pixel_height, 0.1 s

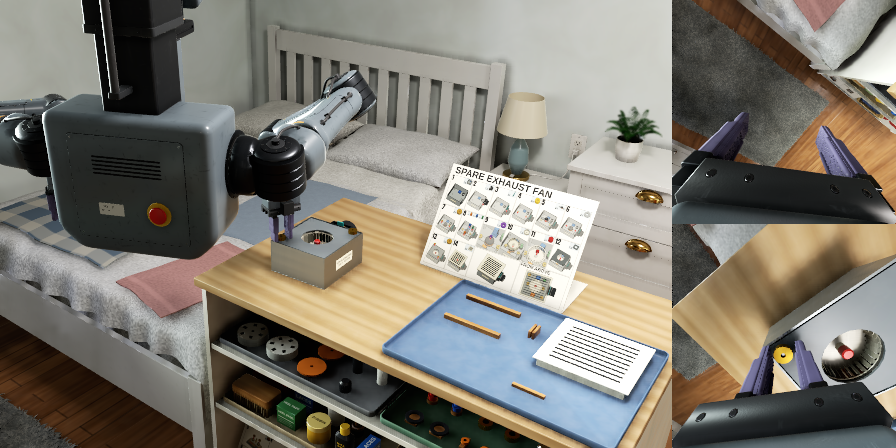R -134 894 1764, 0 100 1, 86 0 51, 32. L -672 823 1709, 0 100 1, 98 0 -22, 94. Base. Camera 1004, 1 44 90, 100 -2 0

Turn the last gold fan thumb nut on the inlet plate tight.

R281234110500500500468 L073216181 B500500500
